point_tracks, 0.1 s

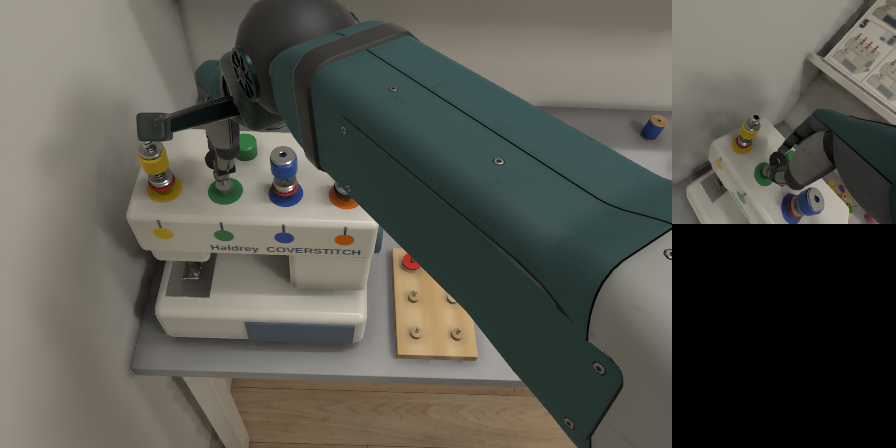R -118 -70 526, -24 58 78, -30 -80 51, 12, tips 15 27 124, 15 65 126, 6 44 66. Base. Camera 687, 4 -57 -82
0: (226.2, 53.8, 0.433)
1: (220.3, 165.3, 0.518)
2: (214.5, 142.0, 0.534)
3: (0.015, 0.027, 0.124)
4: (0.015, 0.065, 0.126)
5: (0.006, 0.044, 0.066)
base: (0.000, 0.000, 0.000)

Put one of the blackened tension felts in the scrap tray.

0: (244.0, 14.3, 0.412)
1: (233.2, 132.5, 0.500)
2: (229.7, 117.7, 0.510)
3: (0.016, 0.039, 0.122)
4: (0.016, 0.054, 0.123)
5: (0.006, 0.044, 0.064)
